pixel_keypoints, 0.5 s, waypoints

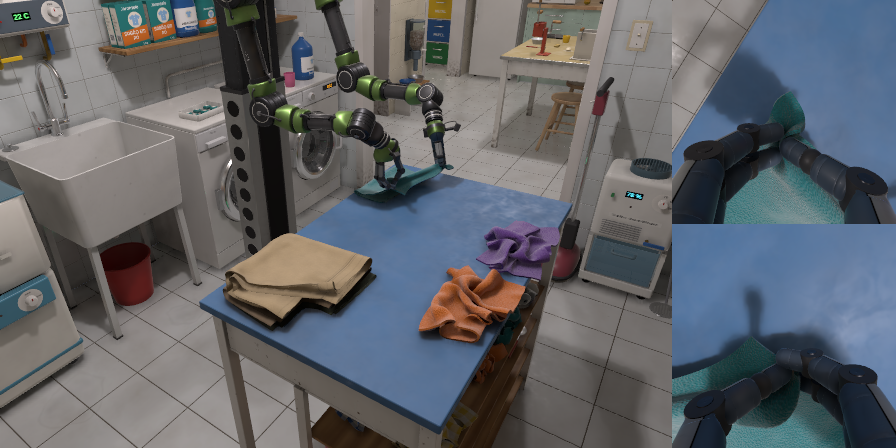R 184 -127 1598, 19 90 39, -89 33 -31, 0, tips 0 -2 139, 12 2 142, -12 11 145. L 368 -214 1713, 22 90 37, -13 40 -91, 0, tips 0 5 140, 12 -9 144, -12 -9 144. Base. Camera 1638, -3 -86 -51

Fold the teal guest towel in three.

R549389499557440499552442499t500517489i500488494m500477488 L599360500604410500604407500t500479487i500519490m500519491 B500500500
